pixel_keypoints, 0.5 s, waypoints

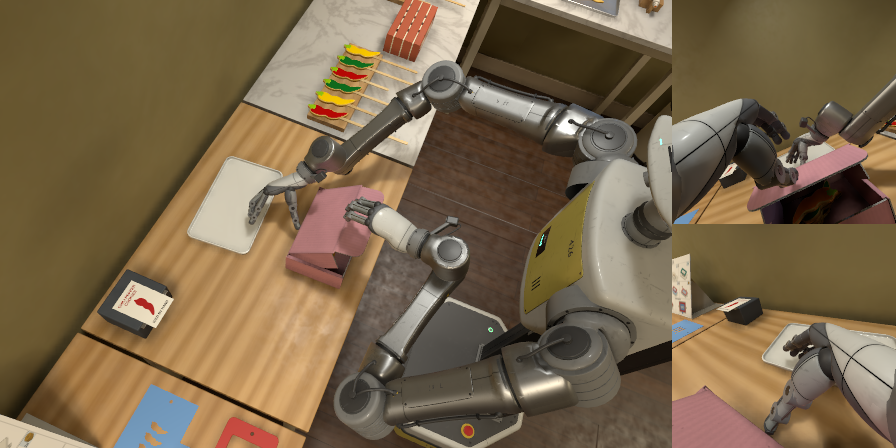R -163 -4 1229, -16 93 32, -99 -16 -3, 104, tips 9 -10 133, 25 112 135, 7 112 136, -11 113 131. L 65 -17 1068, -49 -6 87, 70 57 43, 47, tips 13 -19 134, 25 -82 135, 7 -83 135, -12 -82 132. Base. Camera 1145, 11 -48 -87

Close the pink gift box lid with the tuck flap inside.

R444432500t500499500i500500500m500500500r500500500 L555491501533498499516476502t500498500i500501500m499501500r500500500 B500500500
